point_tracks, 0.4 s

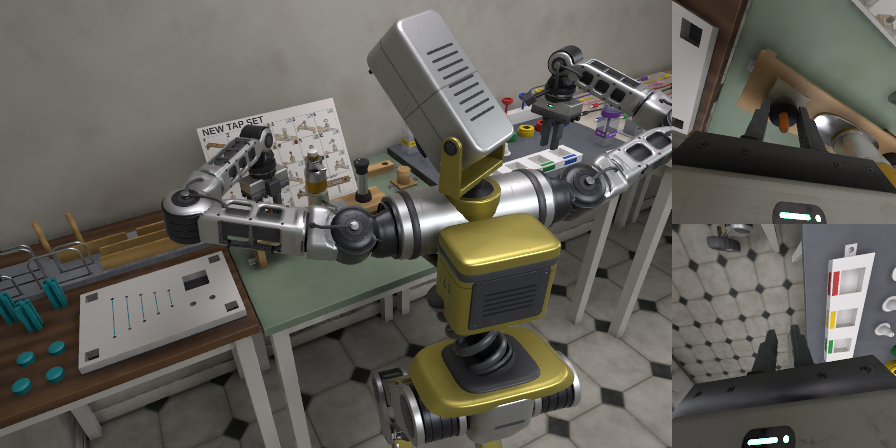R 554 -210 1215, 8 82 56, -48 -46 74, 20. L -163 -21 1181, 8 82 56, 73 -43 53, 36. Base. Camera 1535, -8 -82 -56
0: (557.2, 96.9, 1.147)
1: (554.8, 144.6, 1.200)
2: (542.1, 139.4, 1.230)
10: (262.0, 172.6, 1.113)
11: (279.1, 209.9, 1.195)
12: (261.0, 219.4, 1.166)
base: (0.000, 0.000, 0.000)

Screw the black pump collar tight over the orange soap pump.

0: (557.1, 96.7, 1.147)
1: (554.7, 144.3, 1.200)
2: (542.0, 139.2, 1.230)
10: (262.3, 172.3, 1.114)
11: (280.5, 213.3, 1.182)
12: (260.0, 215.5, 1.181)
